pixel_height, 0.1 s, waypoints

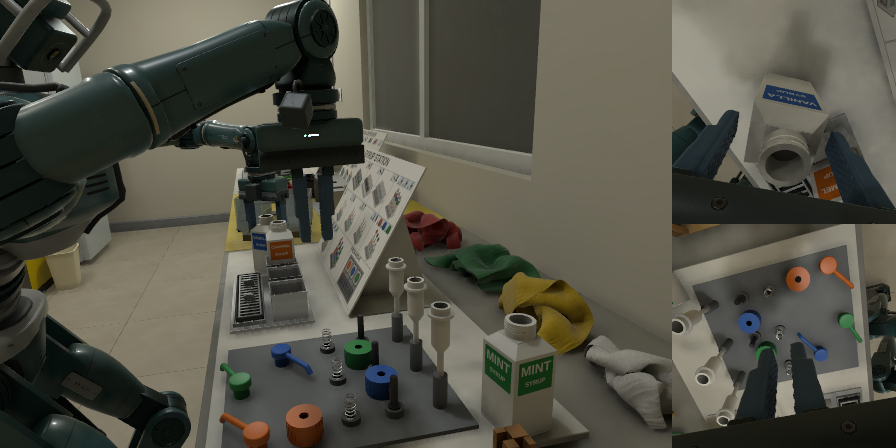R -30 138 499, 1 100 -1, -98 1 -18, 14. L -177 278 1034, 1 100 0, 87 -1 -50, 76. Base. Camera 392, -1 26 97, 100 5 0

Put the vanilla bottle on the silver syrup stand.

R315229253500499500501 L266231105500499500474
